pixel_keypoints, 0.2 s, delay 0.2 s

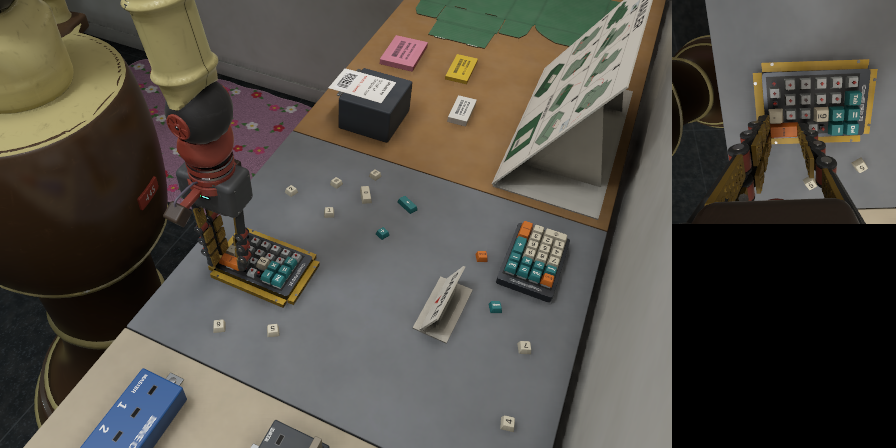R -167 46 949, 0 67 74, 90 32 -29, 34. Base. Camera 779, 0 -67 -74

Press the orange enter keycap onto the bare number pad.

R383464500376533502412554499 B500500500
